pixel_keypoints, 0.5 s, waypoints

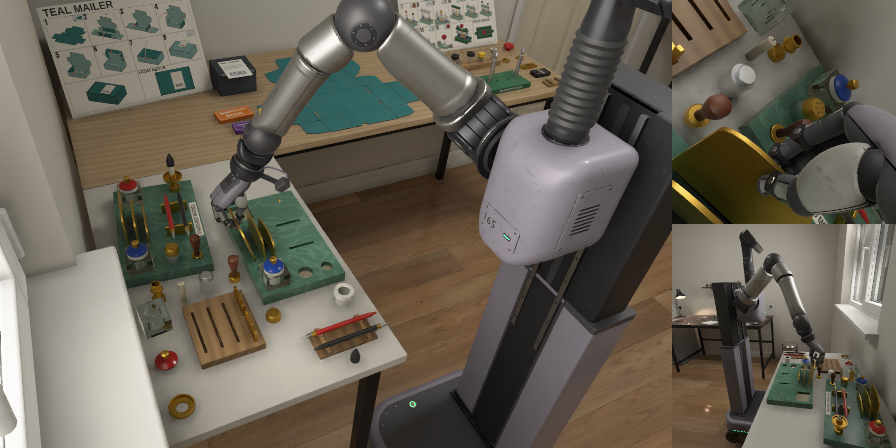R -202 -5 1134, 8 63 77, -90 39 -22, 0, tips 12 36 104, 19 45 105, 5 46 105, -8 36 46. Base. Camera 854, 6 -76 -65

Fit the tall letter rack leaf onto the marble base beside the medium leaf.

R402430507412493503403498501t507539471i495479487m498478485r500500500 B500500500
